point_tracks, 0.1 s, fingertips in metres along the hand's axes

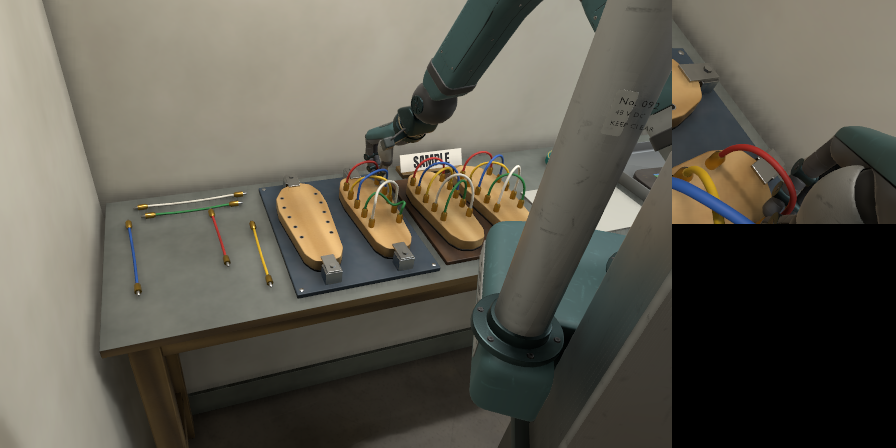R 88 -105 1048, -3 78 63, -51 -55 66, 0, tips 16 42 124, 21 55 125, 5 49 122. Base. Camera 612, 6 -79 -61
0: (382.6, 120.8, 0.973)
1: (380.0, 175.2, 1.041)
2: (374.6, 170.5, 1.055)
3 thumb: (0.016, 0.042, 0.124)
4 index: (0.021, 0.055, 0.125)
5 middle: (0.005, 0.049, 0.122)
base: (0.000, 0.000, 0.000)

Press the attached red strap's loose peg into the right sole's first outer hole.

0: (382.7, 123.6, 0.977)
1: (380.2, 177.8, 1.045)
2: (374.7, 173.1, 1.058)
3 thumb: (0.014, 0.046, 0.123)
4 index: (0.021, 0.050, 0.123)
5 middle: (0.005, 0.048, 0.122)
